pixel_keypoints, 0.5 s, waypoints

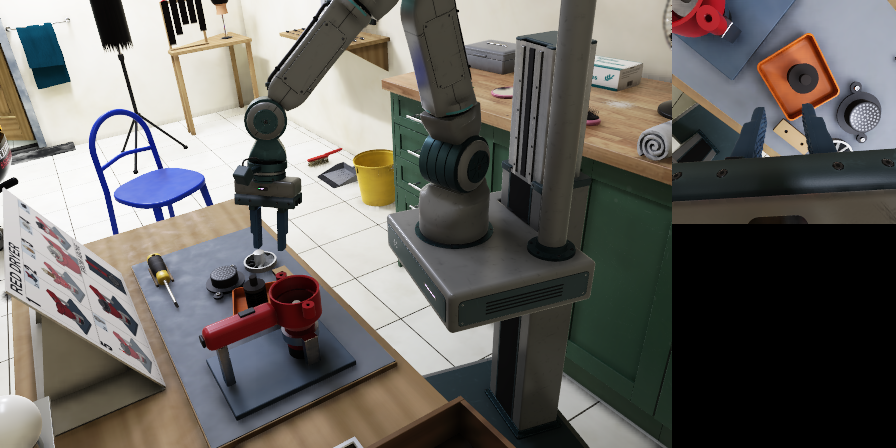R -121 33 1001, -1 95 31, -97 -9 24, 36. Base. Camera 647, -9 -87 -48

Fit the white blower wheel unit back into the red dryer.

R429430629433520608414511618 B500500500
